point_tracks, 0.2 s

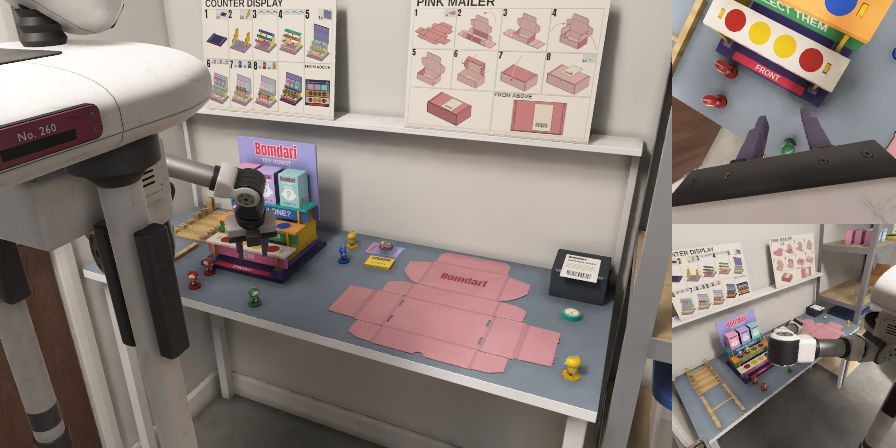R -201 68 1387, -7 65 76, 97 -13 21, 45. Base. Camera 737, -4 -91 -41
0: (249.7, 218.6, 1.296)
1: (238.1, 253.2, 1.380)
2: (265.1, 249.3, 1.394)
base: (0.000, 0.000, 0.000)

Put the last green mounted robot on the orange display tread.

0: (254.9, 230.6, 1.273)
1: (239.8, 267.2, 1.350)
2: (266.3, 260.9, 1.373)
